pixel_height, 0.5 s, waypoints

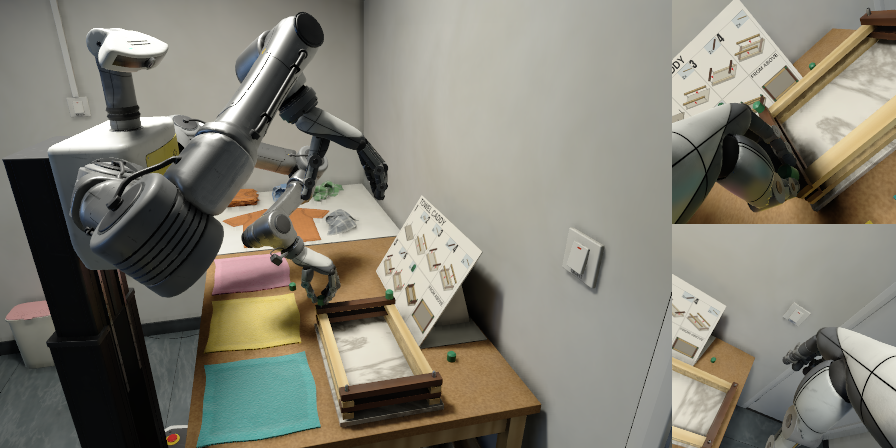R 3 256 751, 0 100 0, 100 0 4, 104, tips 9 -10 133, 25 112 135, 7 113 135, -11 113 131. L -58 662 1060, 0 100 3, -100 0 -9, 14, tips 16 -36 134, 25 -65 135, 6 -68 135, -11 -62 132. Base. Camera 771, -1 39 92, 100 2 0

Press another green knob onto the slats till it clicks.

R341189515 L319298105500500500486t500491497i499505498m500505498r500500500
